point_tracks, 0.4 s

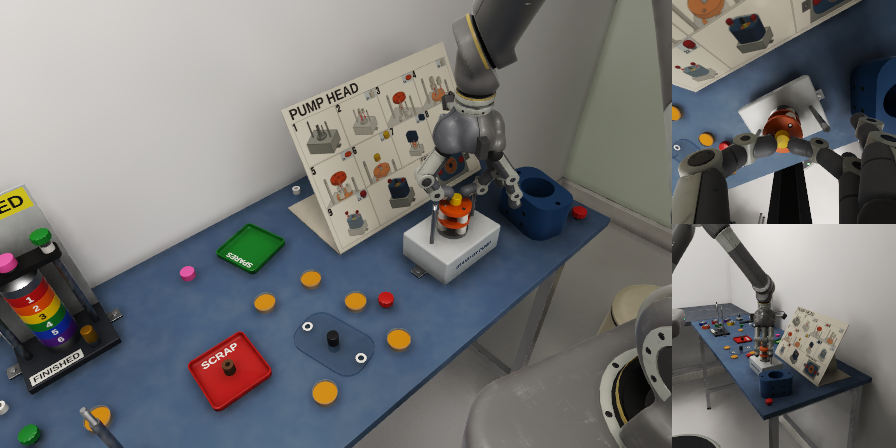R 217 -51 866, 3 74 67, 99 -13 9, 12, tips 0 -20 158, 30 95 176, 0 15 161, -30 95 176. Base. Camera 703, -7 -73 -68
0: (466.7, 136.6, 0.785)
1: (448.0, 195.3, 0.865)
2: (465.1, 193.1, 0.868)
3: (0.000, -0.020, 0.158)
4: (0.030, 0.095, 0.176)
5: (0.000, 0.015, 0.161)
6: (-0.030, 0.095, 0.176)
base: (0.000, 0.000, 0.000)

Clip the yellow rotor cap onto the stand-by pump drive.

0: (466.5, 137.7, 0.787)
1: (451.0, 195.8, 0.867)
2: (461.8, 194.4, 0.869)
3: (0.000, -0.012, 0.154)
5: (0.000, 0.003, 0.154)
